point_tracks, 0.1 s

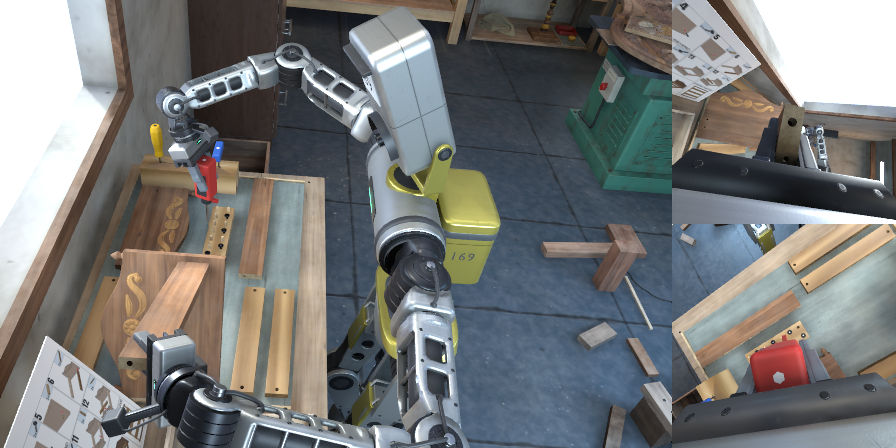R -309 -105 1441, 26 79 56, -33 61 -72, 42. L -273 174 845, -61 -25 75, 9 -96 -25, 18. Base. Camera 1166, 11 -74 -67
0: (187.2, 136.1, 1.374)
1: (213.0, 172.3, 1.464)
2: (200.5, 186.7, 1.419)
10: (176.8, 385.2, 0.755)
11: (142.2, 334.0, 0.841)
12: (141.8, 358.4, 0.850)
base: (0.000, 0.000, 0.000)

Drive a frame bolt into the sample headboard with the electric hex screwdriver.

0: (190.6, 145.7, 1.374)
1: (214.9, 185.1, 1.452)
2: (201.5, 196.1, 1.417)
10: (177.3, 385.6, 0.755)
11: (142.0, 340.6, 0.842)
12: (141.8, 353.5, 0.847)
